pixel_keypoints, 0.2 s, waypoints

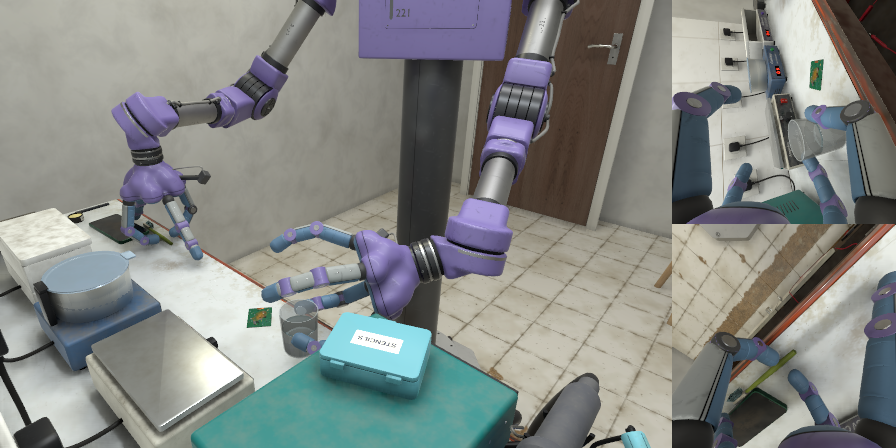R -382 34 1014, 2 90 43, -70 32 -64, 24, tips 0 -22 163, 145 0 159, 0 21 163, -143 0 160. L -59 113 659, -94 31 10, 20 29 94, 123, tips 0 53 179, 90 0 179, 0 -90 179, -53 0 179. Camera 1231, -2 -90 -43

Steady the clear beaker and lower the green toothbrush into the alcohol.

R319447501340516503319528499t500500500i501500499m500500500r497500497 L537578500471624503442604496t500500500i506500499m500494499r500500500
